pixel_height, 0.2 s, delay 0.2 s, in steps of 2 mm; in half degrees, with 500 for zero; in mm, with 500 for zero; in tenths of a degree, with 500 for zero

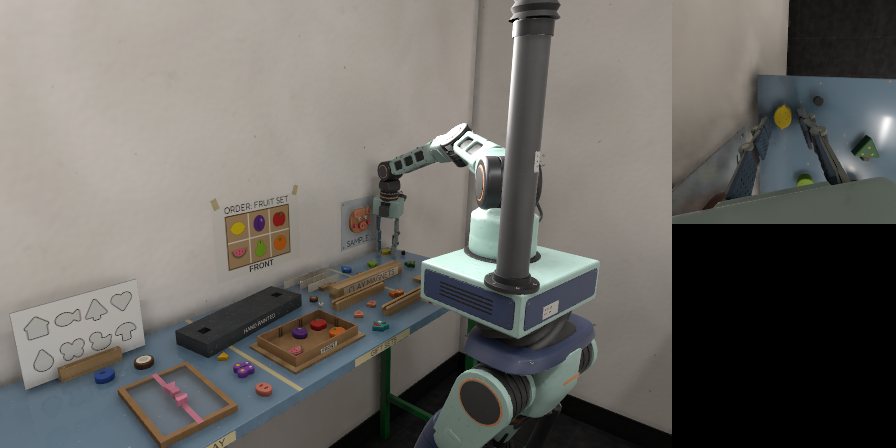R 173 504 1600, -3 99 11, 89 8 -45, 45. Base. Camera 1333, 0 25 97, 100 1 0

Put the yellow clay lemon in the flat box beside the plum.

R385245415500501500483 B500500500
